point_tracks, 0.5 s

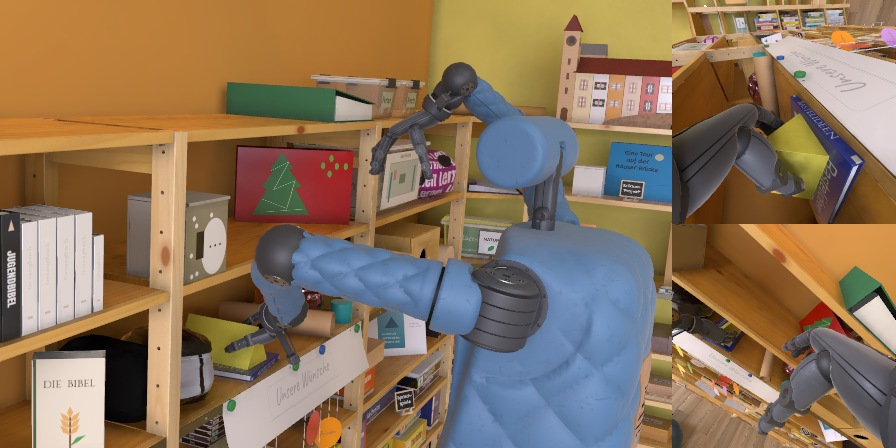R 137 -111 1761, -6 98 16, -91 -12 40, 96, tips 17 -13 122, 29 106 124, 6 107 125, -18 107 121. L -191 243 1729, -80 44 42, -41 12 -90, 68, tips 17 -4 124, 27 -88 124, 6 -89 125, -16 -89 121. Camera 594, 6 -98 -17
0: (404.6, 112.3, 1.741)
1: (426.9, 172.6, 1.738)
2: (374.9, 167.4, 1.784)
3: (0.017, -0.013, 0.122)
4: (0.029, 0.106, 0.124)
5: (0.006, 0.107, 0.125)
6: (-0.018, 0.107, 0.121)
10: (287.1, 318.5, 1.678)
11: (231.0, 346.7, 1.689)
12: (252.7, 336.0, 1.768)
13: (0.017, -0.004, 0.124)
14: (0.027, -0.088, 0.124)
15: (0.006, -0.089, 0.125)
16: (-0.016, -0.089, 0.121)

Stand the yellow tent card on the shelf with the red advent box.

0: (404.8, 112.2, 1.741)
1: (427.1, 172.6, 1.737)
2: (375.0, 167.3, 1.784)
10: (274.3, 317.5, 1.691)
11: (219.4, 345.0, 1.704)
12: (240.0, 335.1, 1.778)
13: (0.017, -0.006, 0.124)
14: (0.027, -0.086, 0.124)
15: (0.006, -0.087, 0.125)
16: (-0.017, -0.087, 0.121)
